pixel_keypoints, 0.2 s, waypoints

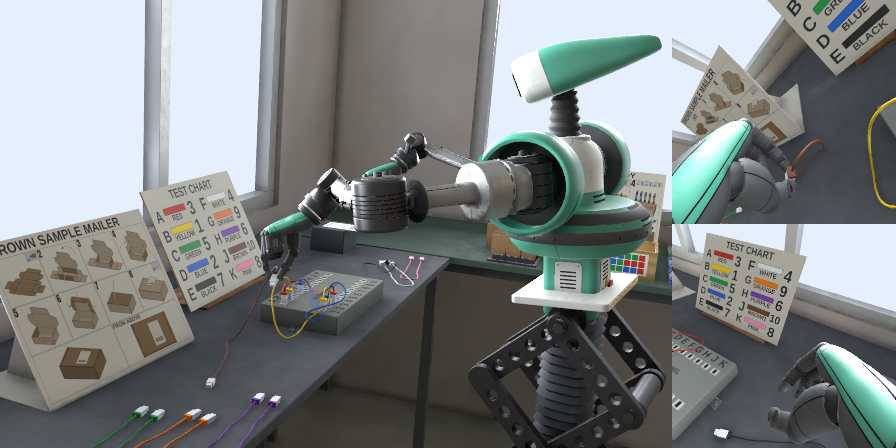R 101 -54 2333, -15 94 -30, -98 -11 15, 10, tips 15 29 124, 15 64 125, 6 44 74, -10 41 66, -22 39 60. L -127 103 1773, -13 99 -6, 99 13 -8, 1, tips 13 -36 124, 16 -59 125, 6 -45 63, -10 -43 56, -22 -42 51. Base. Camera 635, 6 -98 -21

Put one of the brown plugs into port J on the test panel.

R541410500t500500500i499500500m500500500r500500500l500500500 L456473525453556537446555537t501494498i501506498m500500500r500500500l501500500 B500500500
